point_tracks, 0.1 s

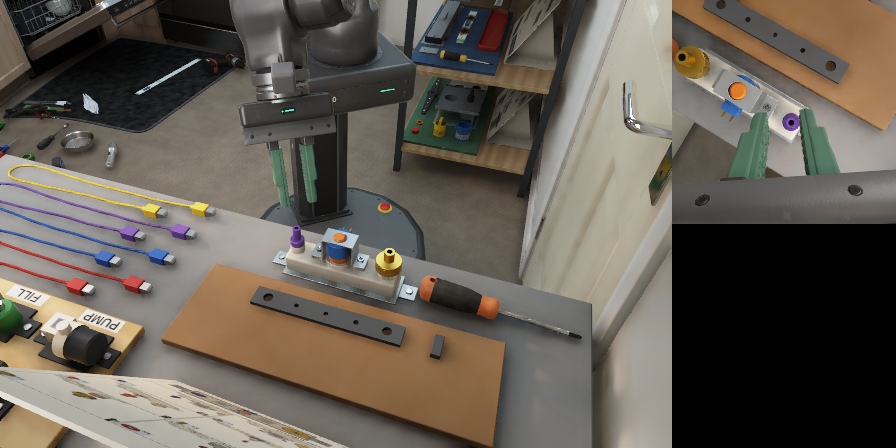R -49 -38 640, 12 95 28, -97 18 -19, 24. Camera 527, 0 -74 -67
0: (282.5, 97.6, 0.606)
1: (313.2, 190.7, 0.644)
2: (279.8, 196.4, 0.636)

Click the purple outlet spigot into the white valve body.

0: (292.6, 65.4, 0.587)
1: (330.2, 162.3, 0.626)
2: (282.5, 169.9, 0.615)
